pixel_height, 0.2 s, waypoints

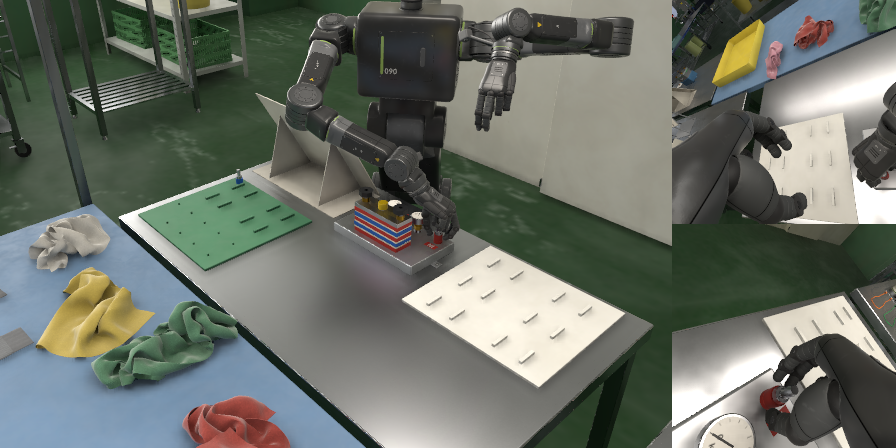R 254 908 1426, 0 100 0, 94 0 -33, 28, tips 14 24 124, 24 68 125, 5 67 125, -10 42 58, -22 41 53. L 342 585 1408, 0 100 0, 40 0 92, 49, tips 15 -15 124, 24 -79 125, 6 -79 125, -10 -40 66, -22 -39 59. Base. Camera 968, -1 52 85, 100 2 0

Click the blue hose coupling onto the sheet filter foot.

R438232059500500500502t500500501i500502500m501502501r500499504l500499503 L485119383500500500501t500500500i500500500m500499500r500500500l500500500 B500500500
